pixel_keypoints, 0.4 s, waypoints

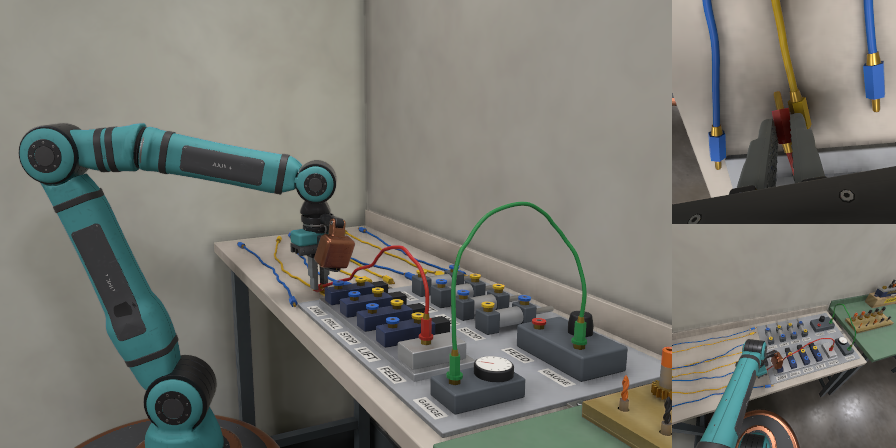R -37 128 1399, 2 98 21, 86 -12 49, 13. Camera 453, -2 -98 -21

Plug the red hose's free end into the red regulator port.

R503460520502542502510541497
